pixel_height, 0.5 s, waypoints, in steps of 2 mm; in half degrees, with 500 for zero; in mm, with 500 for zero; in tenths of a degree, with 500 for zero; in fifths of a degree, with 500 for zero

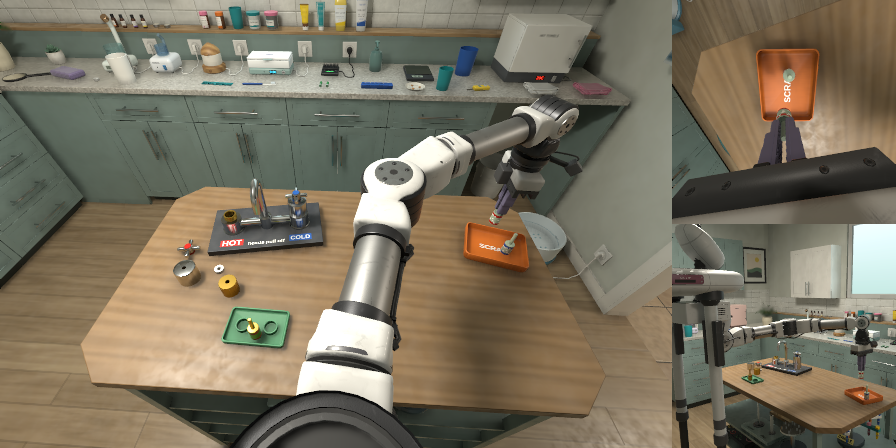R 396 475 520, 1 100 0, -12 0 -99, 7. Base. Head -4 46. Camera 1464, 0 72 70, 100 0 0

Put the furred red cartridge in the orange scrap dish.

R503208493500503500493
